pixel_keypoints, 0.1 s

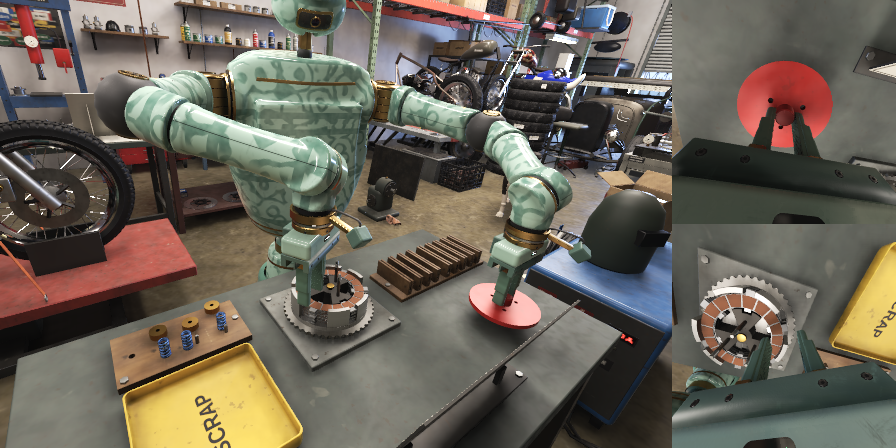R -42 111 562, -6 90 44, -40 38 -83, 37. L 325 138 650, -6 90 43, -81 21 -55, 24. Base. Camera 1304, 6 -90 -43

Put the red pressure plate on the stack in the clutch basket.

R442499464450585464436610472 L685484461664573474669568455 B500500500
